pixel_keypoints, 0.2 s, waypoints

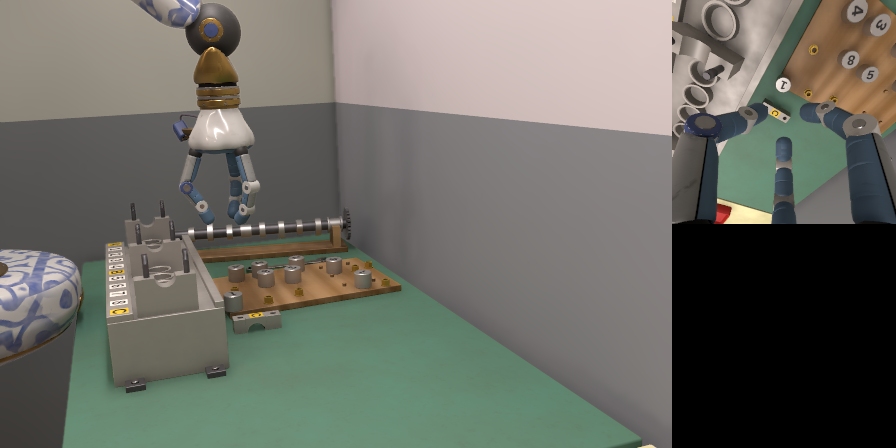R -156 -17 993, 4 97 22, 94 -11 33, 37, tips 0 -27 147, 23 13 147, -23 13 147. Base. Camera 353, -4 -97 -22

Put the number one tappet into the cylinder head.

R385380504374504513409501496t500500500i500500500m500500500
